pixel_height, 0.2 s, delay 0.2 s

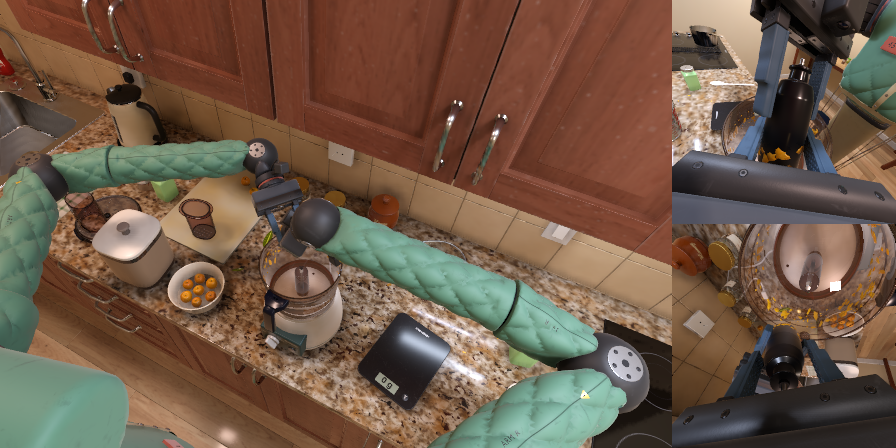R -67 738 557, -26 81 52, -50 35 -79, 61. L -74 768 570, 41 39 -82, -89 0 -45, 48. Camera 1092, 3 79 62, 100 -3 0

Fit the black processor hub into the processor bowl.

R293231354500500500475 L292234324500500500490
